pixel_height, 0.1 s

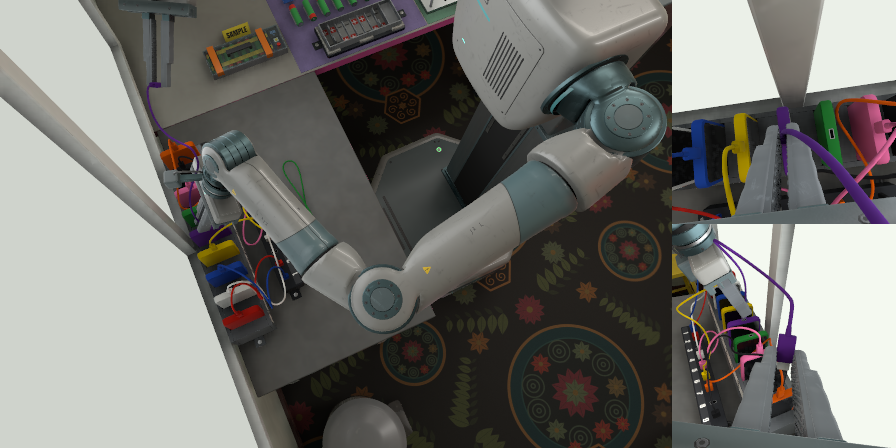R -338 870 552, -9 55 -83, -99 0 10, 16. L -273 1020 313, -38 91 -16, -40 0 92, 7. Base. Camera 1226, 0 96 29, 100 0 0

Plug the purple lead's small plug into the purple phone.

R158079356500500500484 L203224196500500500493 B500500500
